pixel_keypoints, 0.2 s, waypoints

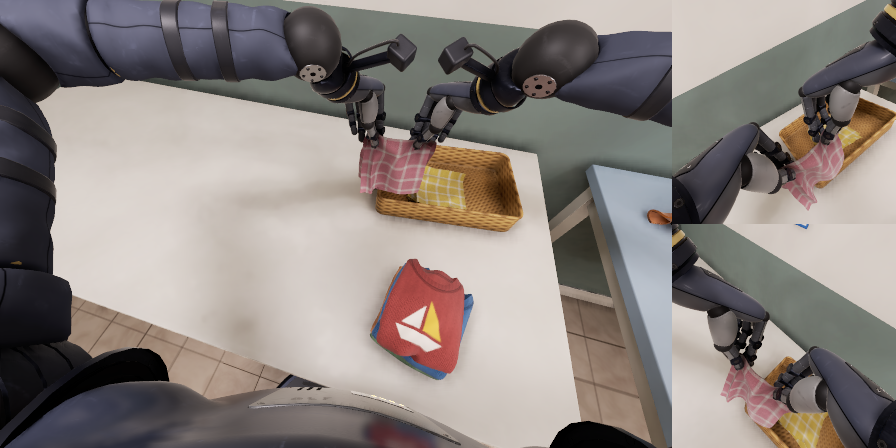R 154 -154 497, -28 56 78, -12 -82 55, 0, tips 18 42 125, 22 56 127, 5 50 127, -13 47 122, -28 49 109. L 75 -164 504, 26 62 74, -39 77 -51, 0, tips 16 -37 125, 22 -51 126, 4 -51 126, -12 -43 120, -27 -49 109. Base. Head 8 56. Camera 554, 0 -56 -83

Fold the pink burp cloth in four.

R622279502583380502580369502t502534482i497477490m500487493r500500500 L526269502535375499539362504t504463481i497522490m500510495r500500499l500500500 B500500478
